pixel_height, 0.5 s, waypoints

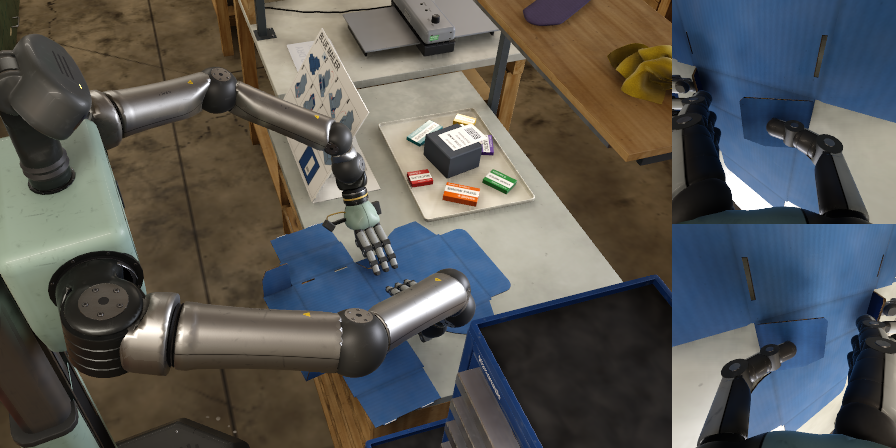R 163 1204 871, -23 85 47, -36 -53 77, 62, tips 0 4 134, 23 84 142, 0 84 142, -23 84 142. L 74 1202 1053, 22 85 -48, -37 53 76, 58, tips 0 -9 131, 23 -84 142, 0 -85 141, -23 -84 142. Base. Camera 1225, 0 72 70, 100 1 0

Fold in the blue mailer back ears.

R410323005519500509497t500504501i500500500m500500500r500500500 L370264007481500491509t500508501i500499499m500499500r500500500 B500500500
